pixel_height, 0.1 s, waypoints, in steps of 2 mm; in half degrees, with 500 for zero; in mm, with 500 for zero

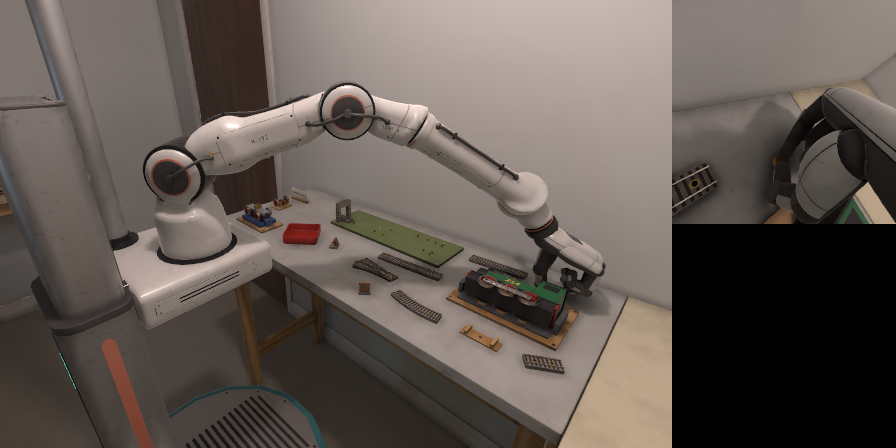R 530 520 703, 2 100 -1, 98 -2 -20, 0, tips 25 51 154, 27 80 156, 9 62 96, -14 57 86, -30 57 77. Camera 1376, -1 42 91, 100 2 0

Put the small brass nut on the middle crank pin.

R560294428t501509496i501492496m500500497r500501497l500501498
